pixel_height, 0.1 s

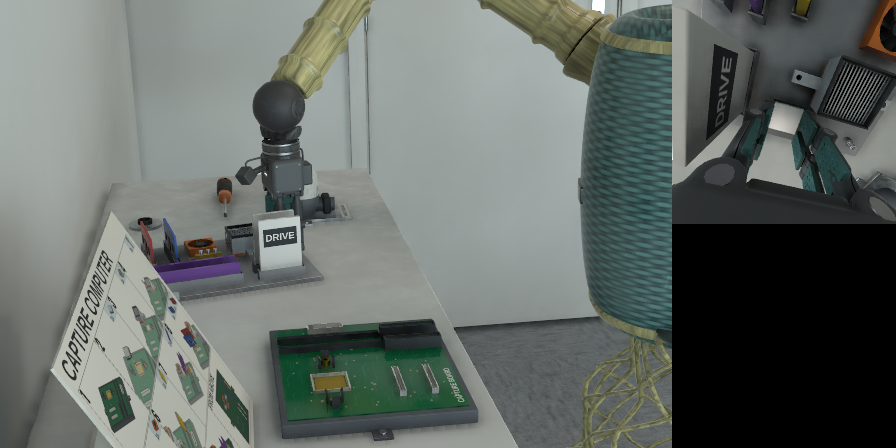R -107 586 1716, 0 100 0, -32 -1 95, 35. Camera 626, -1 31 95, 100 3 0

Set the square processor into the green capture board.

R283223065500500500465
